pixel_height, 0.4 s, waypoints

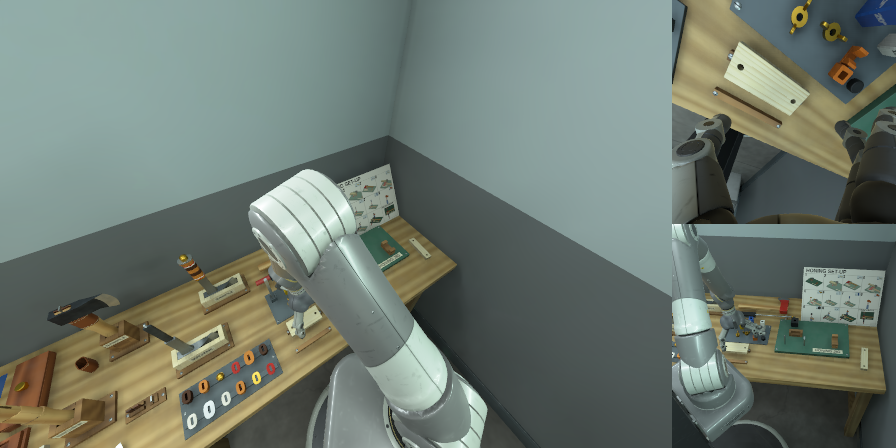R -86 820 329, 18 98 -3, 40 -4 91, 144, tips 0 -85 176, 30 122 159, 0 83 178, -30 122 159. Base. Camera 917, 0 73 68, 100 0 0

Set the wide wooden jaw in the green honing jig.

R303313089509555515499t500500500i500504496m500500500r500504496 B500500500
